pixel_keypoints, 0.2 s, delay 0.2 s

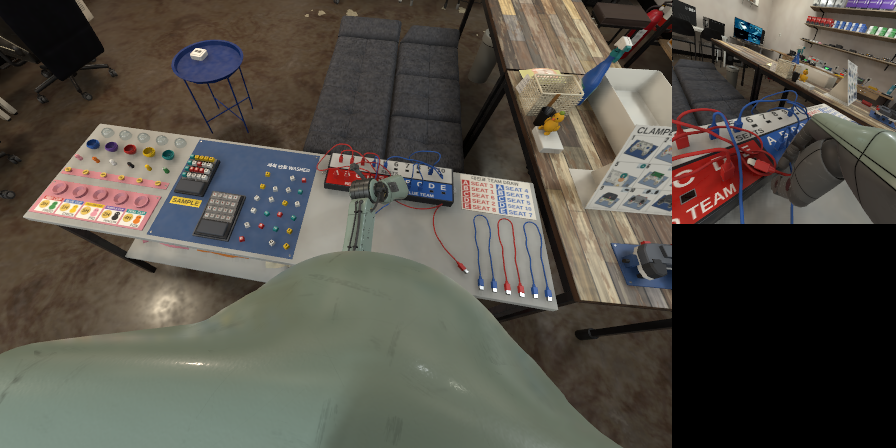R 185 -115 992, -2 16 99, 93 -35 7, 5, tips 19 39 148, 21 73 150, 8 53 90, -13 49 80. Base. Camera 876, 0 -47 -88

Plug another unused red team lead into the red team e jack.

R556437500547453500551451500t500505500i501494500m500500500r500500501 B500500500
